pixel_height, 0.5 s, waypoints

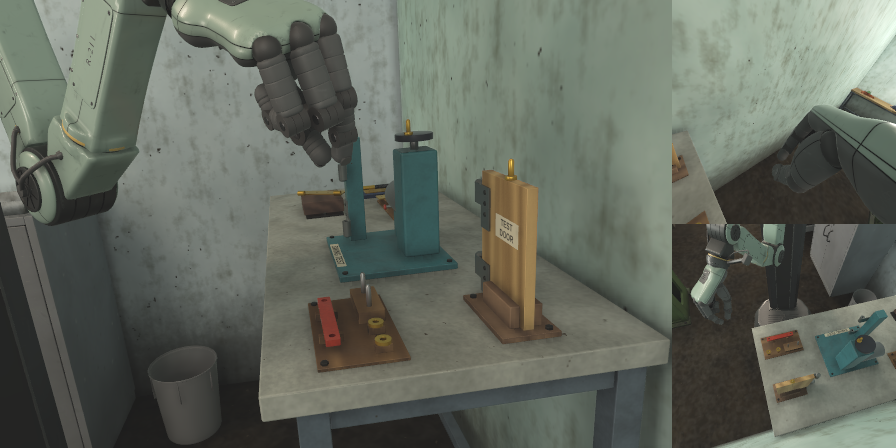R -11 54 435, 29 95 9, 58 -10 -81, 1, tips 20 41 148, 22 69 149, 8 53 89, -13 49 79. Camera 339, -2 27 96, 100 8 0

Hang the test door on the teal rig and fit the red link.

R335175248476441521506t500498501i499506501m500499501r500499501
